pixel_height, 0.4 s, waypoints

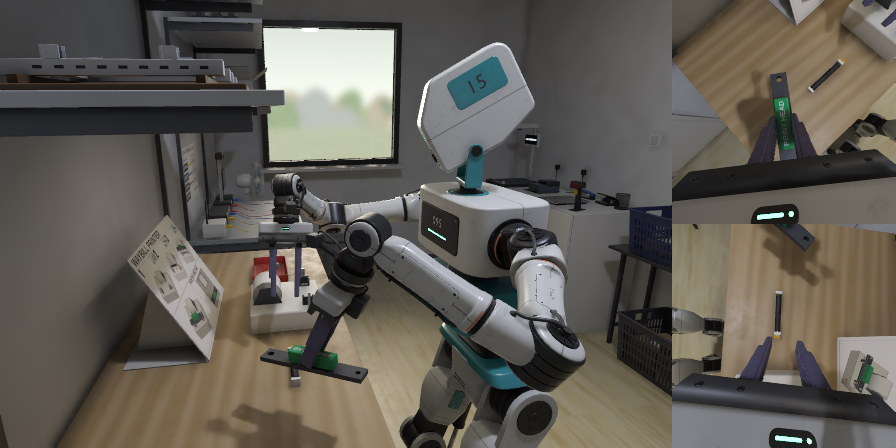R -127 429 960, -1 93 -37, -100 -4 -7, 44. L -46 428 688, -37 91 18, 43 0 90, 25. Base. Camera 580, 0 26 97, 100 1 0

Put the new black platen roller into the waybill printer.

R289327097499491496500 L312353151500500500475 B500500500
